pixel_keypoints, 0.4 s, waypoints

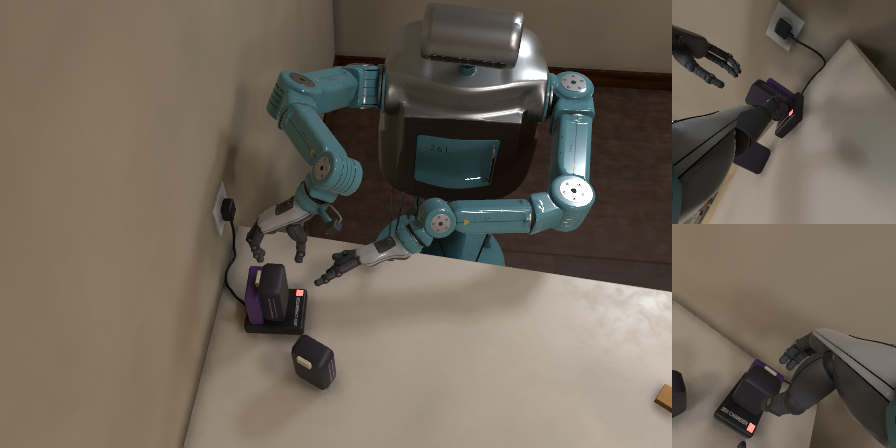R -108 60 1404, -2 74 67, -100 -6 3, 57, tips 15 11 125, 21 83 126, 4 83 126. L 52 131 1563, -28 80 54, 90 3 43, 21, tips 56 -104 75, 29 -125 112, 4 -155 101. Camera 2321, -3 -60 -80

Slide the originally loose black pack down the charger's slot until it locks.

R450462495482536495422531496t500476498i500521499m500524499 L554501499547568500527568498t500500500i497482485m500502501
